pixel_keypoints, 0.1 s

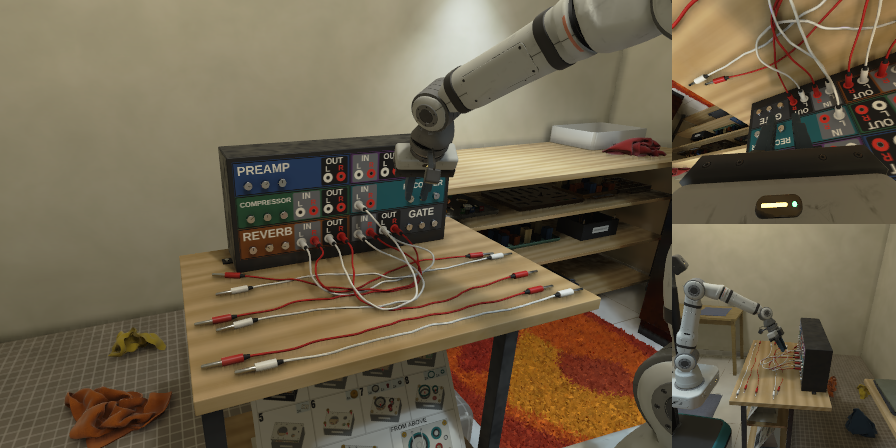R 165 -63 888, -2 60 80, -100 0 -2, 22. Base. Camera 422, -1 -94 -35

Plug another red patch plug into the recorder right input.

R615400489621464482600462494
